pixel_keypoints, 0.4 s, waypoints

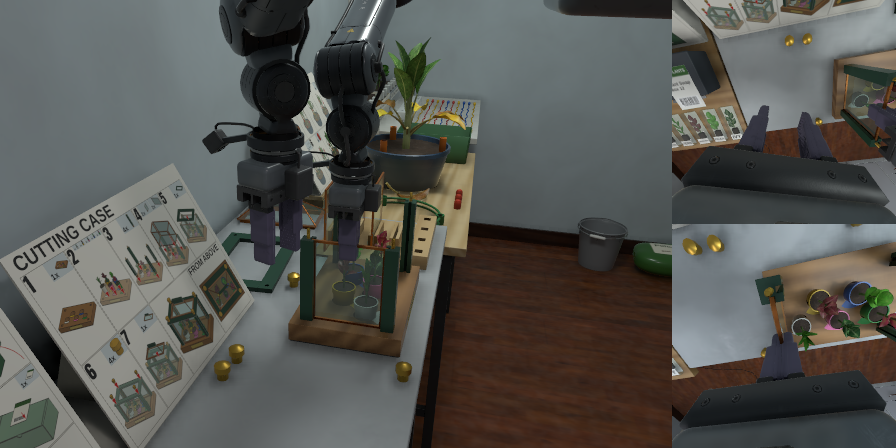R 21 44 962, -2 92 38, 24 -37 90, 3. L -77 30 778, -2 92 38, 55 -31 77, 42. Base. Camera 571, 3 -92 -38

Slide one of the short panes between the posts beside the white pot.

R514434500509547490514531510 L440401500 B500500500
